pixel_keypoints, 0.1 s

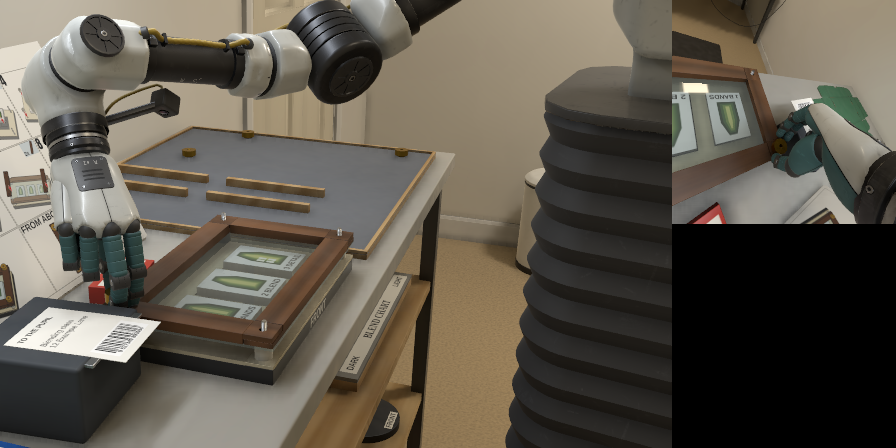R -224 66 834, -3 94 35, 48 32 -82, 27, tips 15 26 124, 24 67 125, 7 69 126, -10 40 66, -21 39 60. Base. Camera 434, 3 -94 -35

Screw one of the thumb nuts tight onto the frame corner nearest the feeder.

R274430500277586497287609503t500501500i500496500m500494500r500500499l500500500 B500500500
